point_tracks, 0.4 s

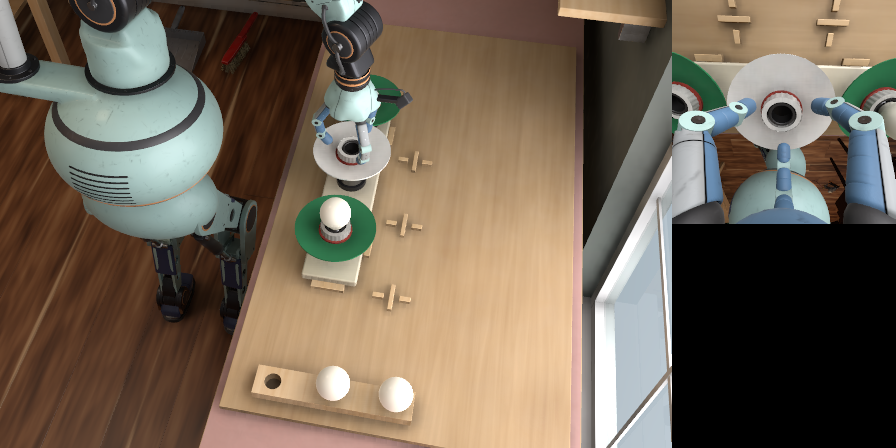R 29 -152 1394, 1 59 81, -64 63 -45, 71, tips 0 -44 146, 38 21 147, -38 21 146. Base. Camera 1187, -1 -59 -81
0: (351.2, 91.8, 1.297)
1: (366.2, 125.4, 1.414)
2: (335.1, 154.3, 1.374)
3: (0.000, -0.044, 0.146)
4: (0.038, 0.021, 0.147)
5: (-0.038, 0.021, 0.146)
base: (0.000, 0.000, 0.000)

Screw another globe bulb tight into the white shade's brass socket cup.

0: (348.7, 101.0, 1.216)
1: (356.1, 132.2, 1.338)
2: (340.3, 170.7, 1.287)
4: (0.038, 0.022, 0.147)
5: (-0.038, 0.022, 0.146)
